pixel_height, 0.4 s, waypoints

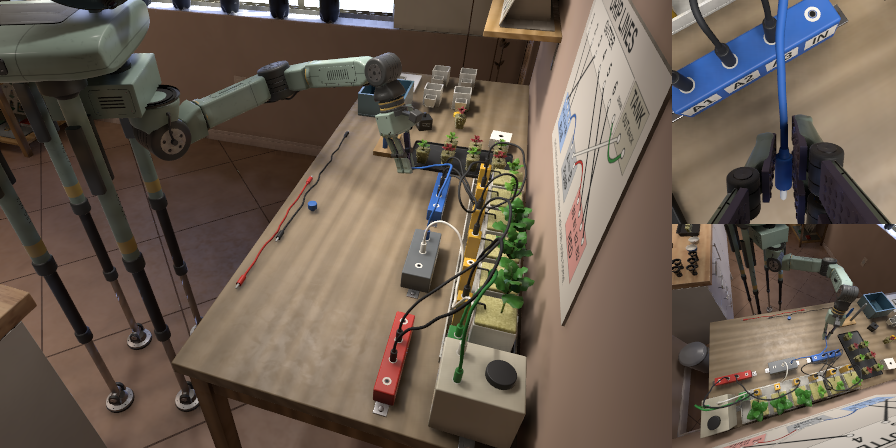R 175 643 1032, 27 91 -30, -76 1 -65, 10. Base. Camera 724, -1 63 78, 100 1 0

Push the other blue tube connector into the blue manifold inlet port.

R408172100472445462490 B500501500
